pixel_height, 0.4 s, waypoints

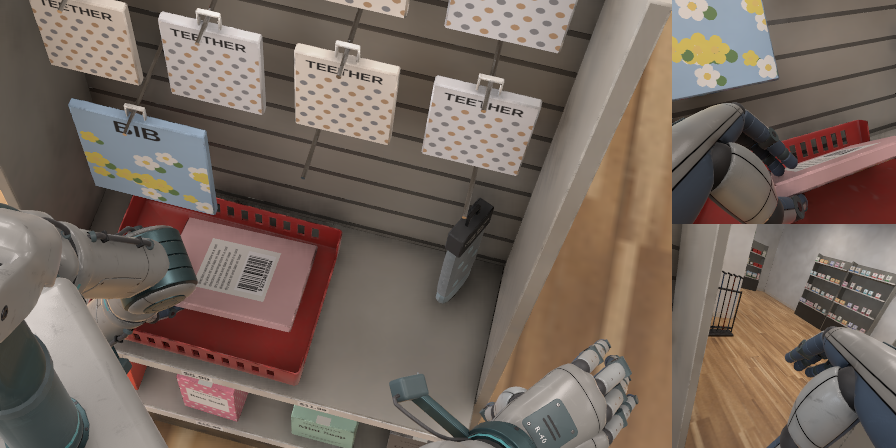R 217 955 334, 15 87 47, 86 -35 37, 93, tips 15 -10 122, 21 103 119, 4 105 123, -13 105 119, -28 102 98. L -197 1584 699, 66 69 31, -21 56 -80, 24, tips 13 -22 123, 22 -60 122, 5 -62 122, -12 -65 119, -27 -70 108. Camera 1664, 2 89 46, 100 -3 0

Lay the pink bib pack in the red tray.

R549381709 L180292071493499505527t503512498i499482501m499484501r500487500l500489499
